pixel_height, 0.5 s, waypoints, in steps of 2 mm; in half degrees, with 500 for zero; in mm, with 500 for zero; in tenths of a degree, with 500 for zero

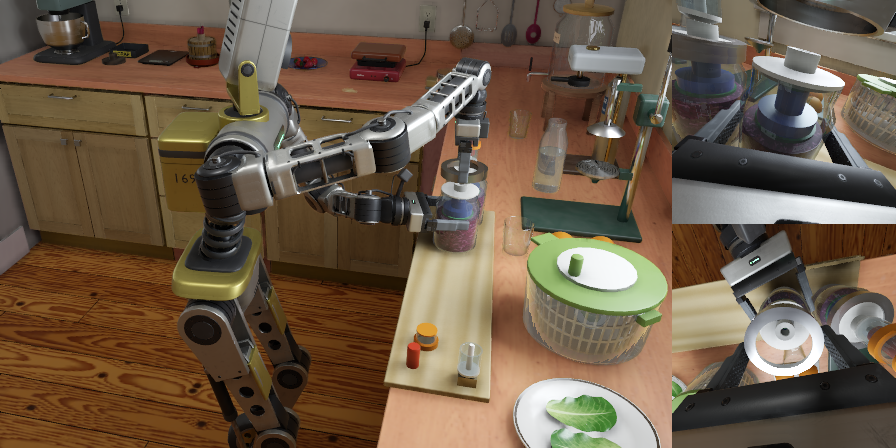R 280 580 1277, 0 100 0, 16 0 99, 93. L 281 695 1278, 99 8 6, 6 0 -100, 100. Base. Camera 1703, 0 49 87, 100 0 0

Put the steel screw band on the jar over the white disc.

R461172555500500500490 L457213504499500500490 B500500500
